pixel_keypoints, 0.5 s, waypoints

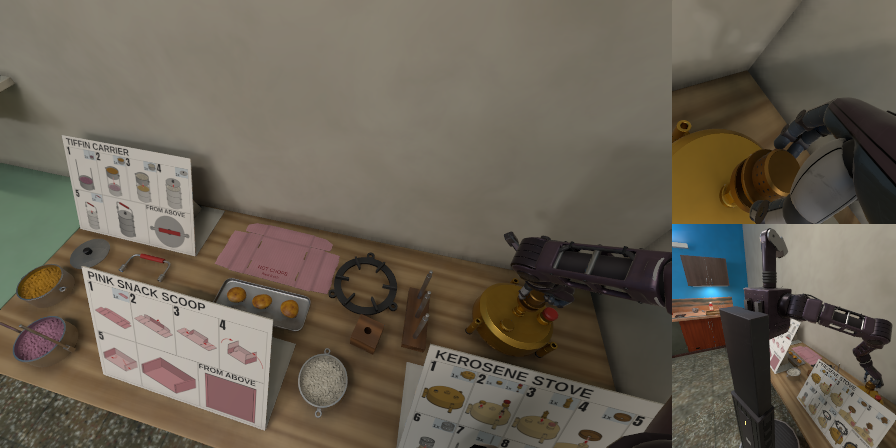R 443 157 692, 0 62 78, 100 -4 3, 46, tips 13 10 104, 20 68 105, 5 68 105, -8 34 56, -18 32 50. Base. Camera 818, 0 -62 -78

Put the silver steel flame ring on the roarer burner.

R735548462687600458717591470t500494500i499506500m500506500r500500500l500500500 B500500500
